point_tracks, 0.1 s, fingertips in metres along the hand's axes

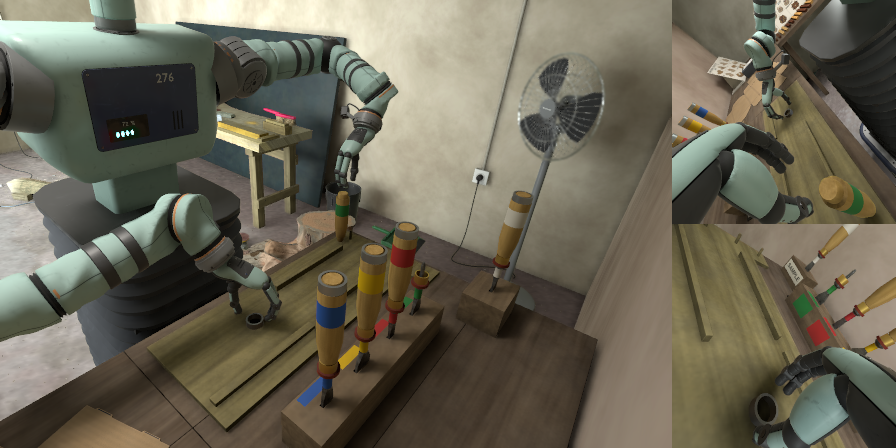R -145 153 666, -5 88 47, 99 12 -12, 44, tips 12 11 105, 20 68 105, 6 67 106. L 28 -99 848, -5 88 47, 46 -40 79, 36, tips 13 -15 105, 20 -64 105, 6 -64 105. Base. Camera 491, 5 -87 -48
0: (248.8, 252.0, 0.610)
1: (235.5, 307.1, 0.670)
2: (270.3, 312.4, 0.662)
3 thumb: (0.012, 0.011, 0.105)
4 index: (0.020, 0.068, 0.105)
5 middle: (0.006, 0.067, 0.106)
10: (350.8, 124.9, 0.791)
11: (352.6, 175.0, 0.870)
12: (341.7, 182.7, 0.825)
13 thumb: (0.013, -0.015, 0.105)
14 index: (0.020, -0.064, 0.105)
15 middle: (0.006, -0.064, 0.105)
base: (0.000, 0.000, 0.000)

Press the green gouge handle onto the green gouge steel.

0: (248.7, 251.9, 0.610)
1: (235.4, 307.0, 0.670)
2: (270.3, 312.3, 0.662)
3 thumb: (0.013, 0.011, 0.105)
10: (347.0, 131.3, 0.813)
11: (349.4, 179.4, 0.892)
12: (337.8, 187.2, 0.848)
13 thumb: (0.013, -0.014, 0.105)
